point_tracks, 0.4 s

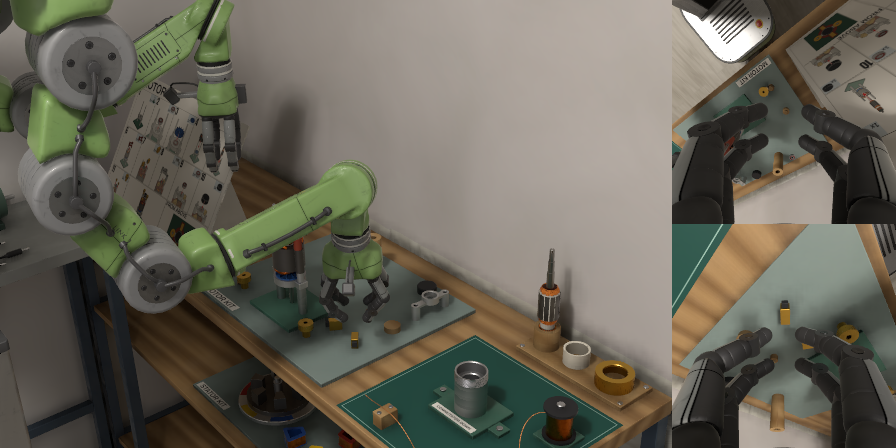R 32 135 1594, 6 74 67, -100 1 8, 22, tips 19 -19 147, 18 19 146, -18 19 146, -18 -19 147. L -196 -115 1729, 5 89 46, -1 -46 89, 33, tips 18 25 146, 18 -24 146, -18 -25 147, -18 24 147. Base. Camera 927, -5 -89 -46
0: (351.2, 253.0, 1.513)
1: (367.6, 305.8, 1.592)
2: (341.7, 305.8, 1.596)
3: (0.019, -0.019, 0.147)
4: (0.018, 0.019, 0.146)
5: (-0.018, 0.019, 0.146)
6: (-0.018, -0.019, 0.147)
10: (216.6, 93.2, 1.674)
11: (225.3, 151.8, 1.753)
12: (222.6, 163.8, 1.706)
13: (0.018, 0.025, 0.146)
14: (0.018, -0.024, 0.146)
15: (-0.018, -0.025, 0.147)
16: (-0.018, 0.024, 0.147)
base: (0.000, 0.000, 0.000)

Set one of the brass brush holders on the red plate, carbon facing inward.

0: (350.8, 262.4, 1.521)
1: (367.4, 314.4, 1.600)
2: (341.7, 314.6, 1.604)
4: (0.018, 0.019, 0.147)
5: (-0.018, 0.019, 0.147)
10: (216.5, 93.2, 1.674)
11: (225.1, 151.8, 1.752)
12: (222.4, 163.8, 1.706)
14: (0.018, -0.025, 0.146)
15: (-0.018, -0.024, 0.147)
16: (-0.018, 0.024, 0.146)
